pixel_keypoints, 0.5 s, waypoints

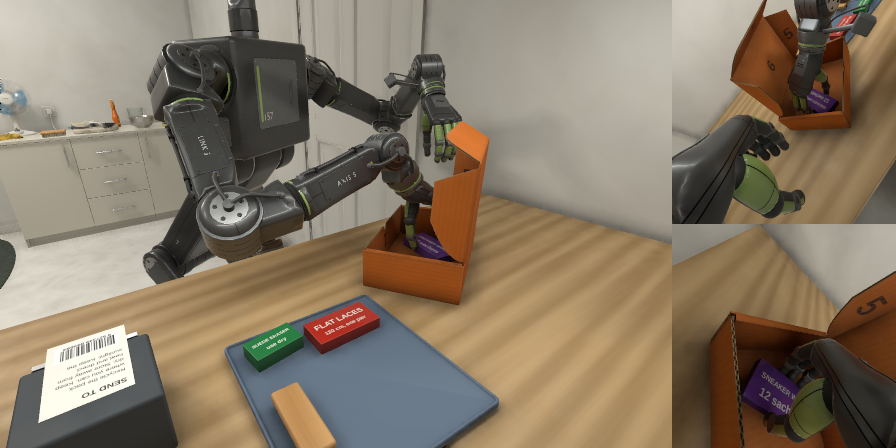R 191 33 760, 8 95 29, 89 -20 42, 50, tips 15 15 124, 21 79 125, 4 80 125, -13 75 122, -27 76 109. L 239 -172 891, 3 93 38, -19 -36 91, 53, tips 15 -13 125, 21 -81 126, 4 -81 125, -12 -82 121, -27 -84 109. Base. Camera 349, -3 -93 -38

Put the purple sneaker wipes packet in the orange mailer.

R589438500574529498604516502t500494500i500506500m500505500r500507500l500507500 L600318500591390497601399504t500500500i500500500m500500500r500500500l500500500 B500500500
